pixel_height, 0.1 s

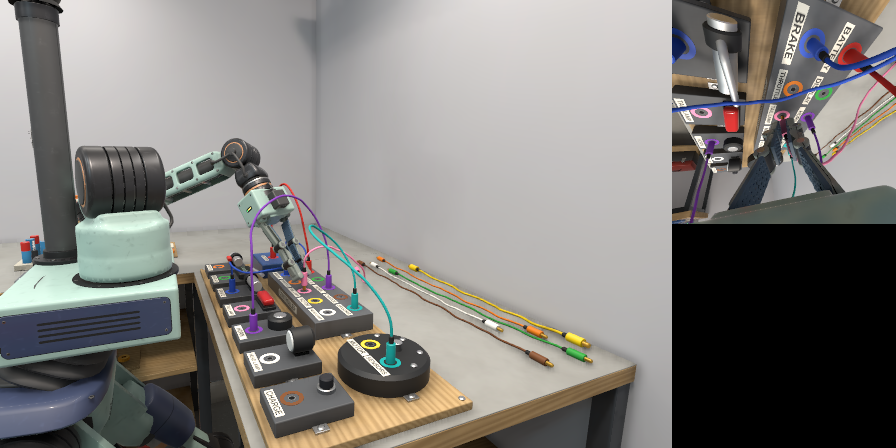R -75 234 788, 47 82 -32, 60 -3 80, 11. Base. Camera 309, 0 17 99, 100 -1 0

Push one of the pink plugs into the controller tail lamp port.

R298272067500500500490
